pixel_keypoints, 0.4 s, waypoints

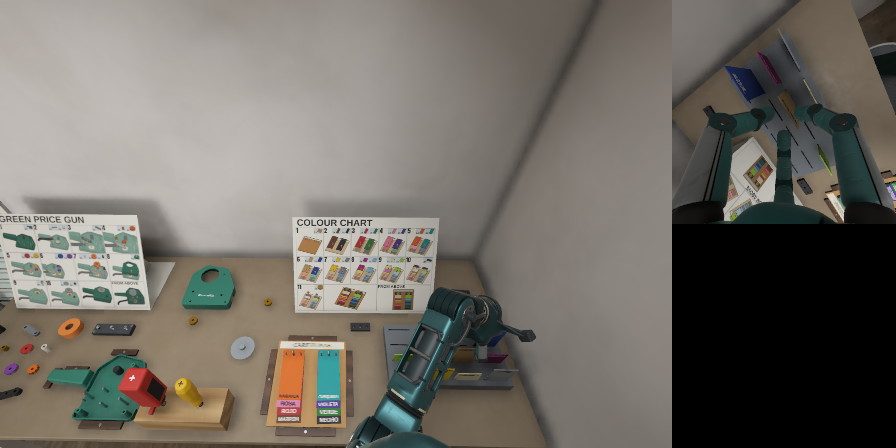R 327 277 716, 26 68 68, -86 48 -16, 29, tips 0 -22 153, 20 11 153, -20 11 153. Base. Head -55 43. Camera 841, 0 -73 -68

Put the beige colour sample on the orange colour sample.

R636638507642667503629682504t500500500i501500500m500500500 B500500500 E501500
